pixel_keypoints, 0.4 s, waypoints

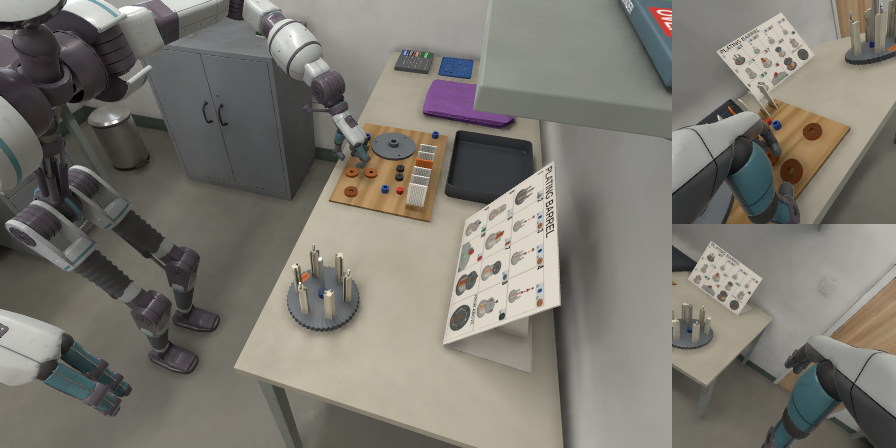R -353 205 505, 2 68 73, 96 19 -20, 119, tips 21 -14 152, 30 130 154, 6 130 155. L 49 -203 1278, -1 72 69, -77 -45 46, 30, tips 24 -24 134, 25 -93 136, 9 -55 93. Base. Camera 844, -2 -68 -73

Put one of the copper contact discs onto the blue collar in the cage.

R177667500 L516377514508418514522427511t500499499i500501499m500500500 B500500500
